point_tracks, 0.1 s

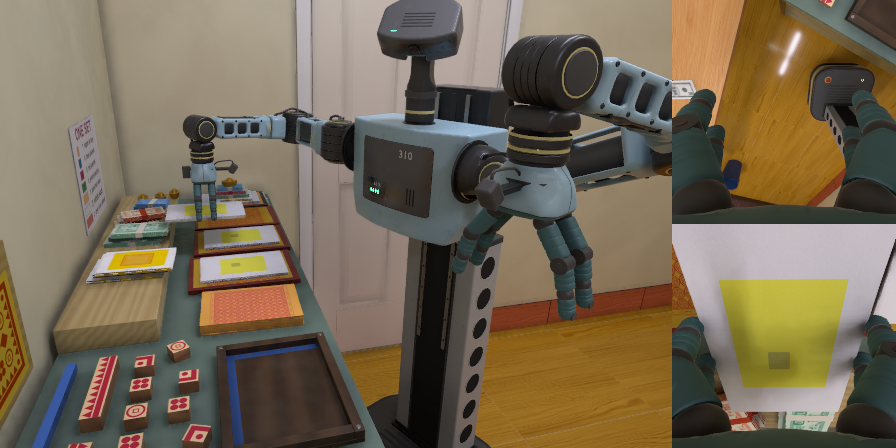R -355 -39 1304, -2 94 33, 26 33 -91, 112, tips 19 -74 126, 19 74 126, -19 74 126, -19 -74 126. L 203 61 532, -1 94 34, -63 -27 73, 112, tips 19 66 131, 19 -66 131, -19 -66 131, -19 66 131. Base. Camera 472, 1 -94 -34
0: (201.9, 165.6, 1.264)
1: (205.0, 201.8, 1.364)
2: (205.7, 216.1, 1.244)
3: (0.019, -0.074, 0.126)
4: (0.019, 0.074, 0.126)
5: (-0.019, 0.074, 0.126)
6: (-0.019, -0.074, 0.126)
10: (533.2, 172.7, 0.491)
11: (467.6, 258.0, 0.580)
12: (575.3, 300.4, 0.484)
13: (0.019, 0.066, 0.131)
14: (0.019, -0.066, 0.131)
15: (-0.019, -0.066, 0.131)
16: (-0.019, 0.066, 0.131)
base: (0.000, 0.000, 0.000)

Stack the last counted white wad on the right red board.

0: (213.2, 159.8, 1.333)
1: (215.6, 194.4, 1.433)
2: (217.1, 207.7, 1.314)
3: (0.019, -0.069, 0.129)
4: (0.019, 0.066, 0.130)
5: (-0.019, 0.066, 0.130)
6: (-0.019, -0.067, 0.130)
10: (533.4, 172.8, 0.491)
11: (467.7, 258.2, 0.580)
12: (575.5, 300.6, 0.484)
